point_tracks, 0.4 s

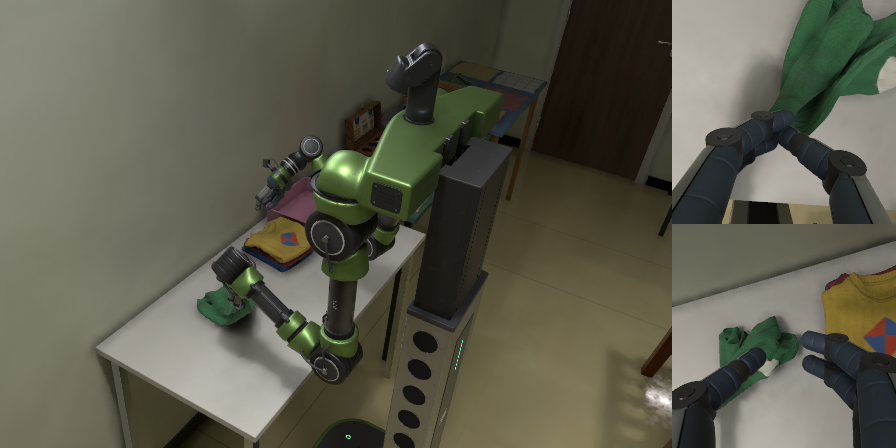R -231 -61 1971, -51 71 49, 52 -19 83, 30, tips 0 -24 145, 12 23 146, -12 23 146. L -272 214 1750, -15 69 71, 34 -63 69, 0, tips 0 -2 143, 12 0 147, -12 -12 145. Base. Camera 1328, 8 -83 -55
0: (280.3, 175.9, 1.912)
1: (257.7, 205.2, 1.950)
2: (267.4, 202.6, 1.991)
3: (0.000, -0.024, 0.145)
4: (0.012, 0.023, 0.146)
5: (-0.012, 0.023, 0.146)
10: (240.9, 271.7, 1.665)
11: (240.5, 296.0, 1.757)
12: (237.4, 301.1, 1.743)
13: (0.000, -0.002, 0.143)
14: (0.012, 0.000, 0.147)
15: (-0.012, -0.012, 0.145)
base: (0.000, 0.000, 0.000)

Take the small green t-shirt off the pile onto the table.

0: (271.2, 182.7, 1.894)
1: (249.8, 213.1, 1.933)
2: (260.7, 209.8, 1.977)
3: (0.000, -0.026, 0.145)
4: (0.012, 0.025, 0.146)
5: (-0.012, 0.025, 0.146)
10: (240.9, 271.7, 1.665)
11: (240.6, 296.1, 1.757)
12: (237.4, 301.1, 1.743)
13: (0.000, -0.020, 0.132)
14: (0.012, 0.018, 0.137)
15: (-0.012, 0.000, 0.140)
